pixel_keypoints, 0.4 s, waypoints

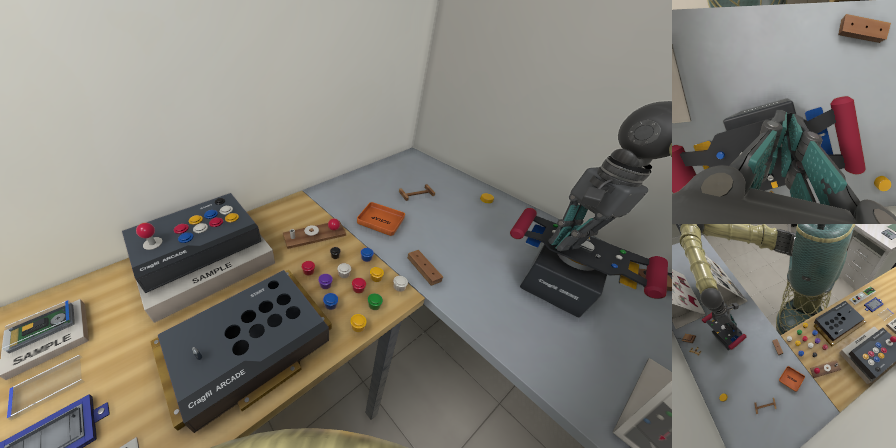R 475 32 610, -12 77 63, -27 -63 73, 7. Base. Camera 575, 0 -76 -65

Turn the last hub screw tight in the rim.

R768447506725519524725510514 B500500500
